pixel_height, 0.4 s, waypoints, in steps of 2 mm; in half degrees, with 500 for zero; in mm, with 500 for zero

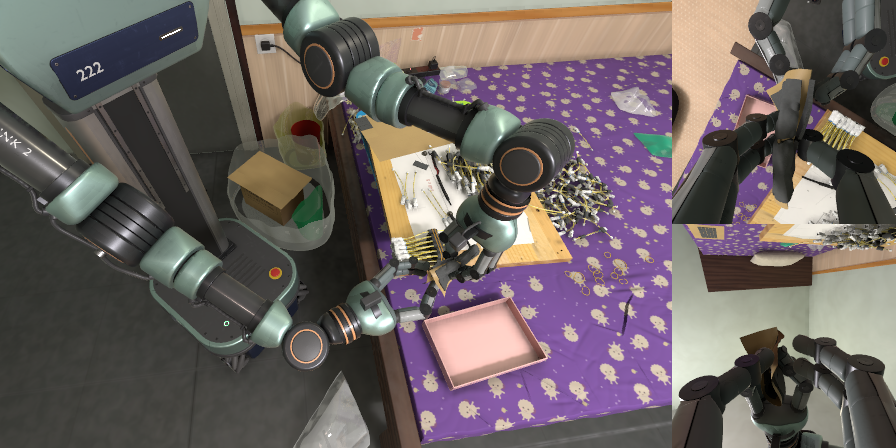R 159 542 279, 87 0 49, -49 0 87, 16, tips 0 -17 145, 12 16 147, -12 16 147. L 207 516 289, -12 99 -8, -57 0 82, 0, tips 0 10 147, 12 -6 148, -12 -7 148. Camera 1390, 1 81 59, 100 -1 0

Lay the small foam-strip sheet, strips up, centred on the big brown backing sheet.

R426273430500500500501t500500501i500500500m500500500 L456265437t500491496i500508496m500506497
